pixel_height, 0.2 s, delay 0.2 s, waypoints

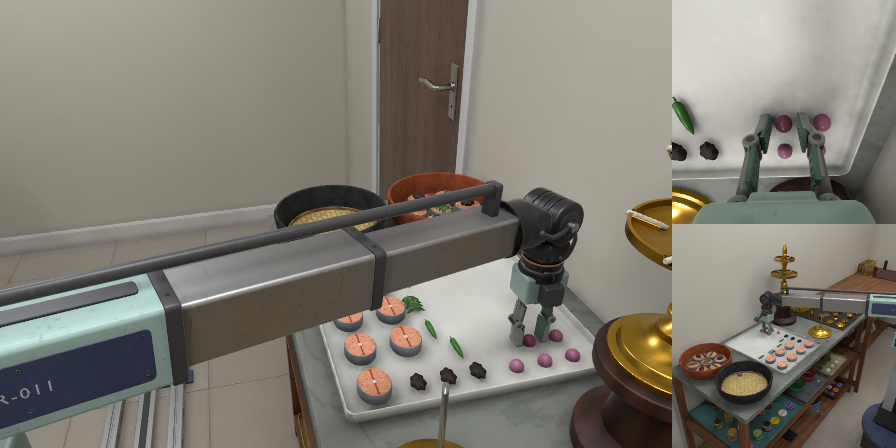R 308 627 729, 0 100 0, 98 0 22, 33. Base. Camera 647, -2 48 88, 100 3 0

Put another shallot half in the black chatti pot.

R528333021500500500487 B500500500
